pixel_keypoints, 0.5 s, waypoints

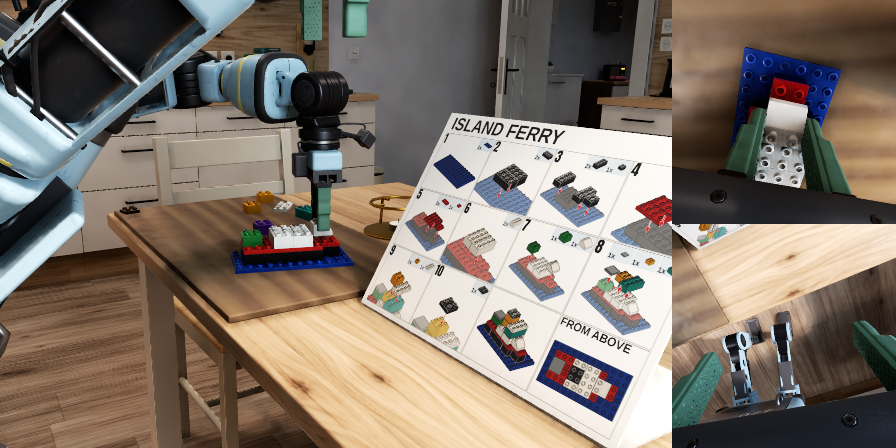R -5 -193 637, 0 97 25, 35 23 -91, 110. L -25 -5 1086, 0 97 24, 23 23 -95, 30. Base. Camera 341, 0 -97 -25

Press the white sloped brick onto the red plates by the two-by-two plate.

R495084501 L482397501485508506480499497 B500500500
